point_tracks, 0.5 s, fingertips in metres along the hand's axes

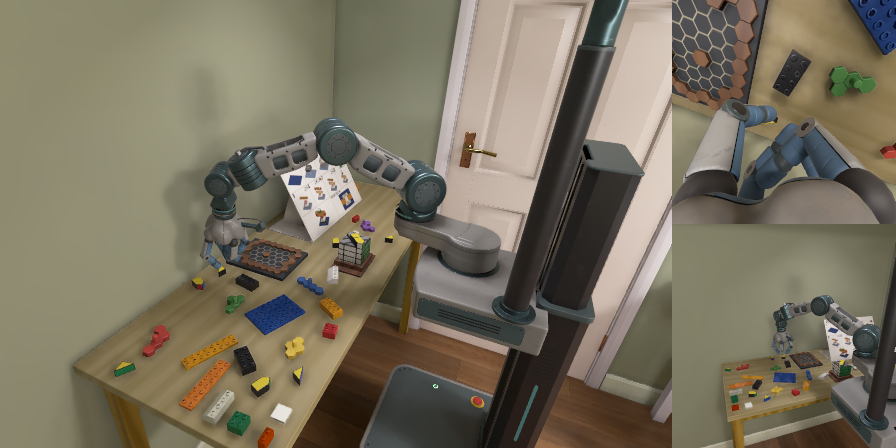R -307 101 1106, -13 80 59, -76 30 -57, 34, tips 0 -26 158, -23 0 97, 0 27 157, 14 0 131. Base. Camera 701, 4 -88 -47
0: (223.9, 225.0, 1.035)
1: (234.4, 255.5, 1.121)
2: (216.7, 262.4, 1.090)
3 thumb: (0.000, -0.026, 0.158)
4 index: (-0.023, 0.000, 0.097)
5 middle: (0.000, 0.027, 0.157)
6 ring: (0.014, 0.000, 0.131)
base: (0.000, 0.000, 0.000)

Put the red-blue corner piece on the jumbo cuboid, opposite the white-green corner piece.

0: (197.1, 232.3, 1.023)
1: (207.7, 262.1, 1.111)
2: (189.4, 269.3, 1.078)
4 index: (-0.023, 0.000, 0.098)
6 ring: (0.017, 0.000, 0.129)
